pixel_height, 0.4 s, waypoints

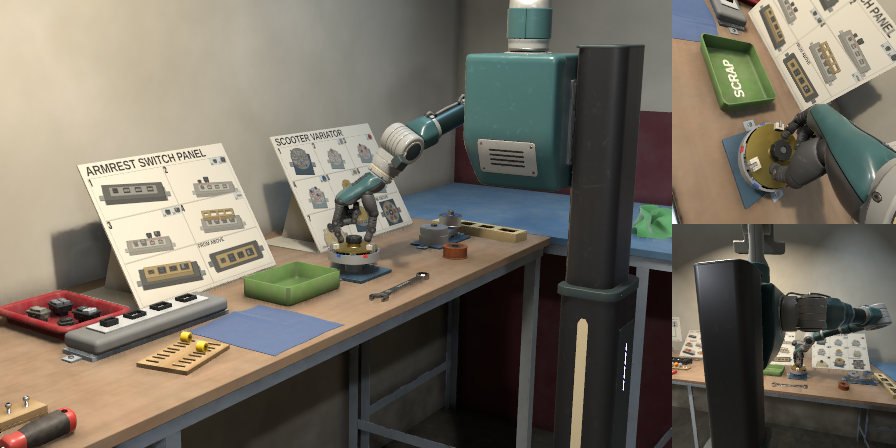R 41 432 1917, 1 100 -1, -100 1 -6, 26, tips 14 19 124, 15 75 125, 7 44 68, -10 41 61, -22 40 55. Base. Camera 515, 0 21 98, 100 0 0

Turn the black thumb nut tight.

R354221115500500500501t501500500i500499500m499500505r500500503l500500503 B500500500
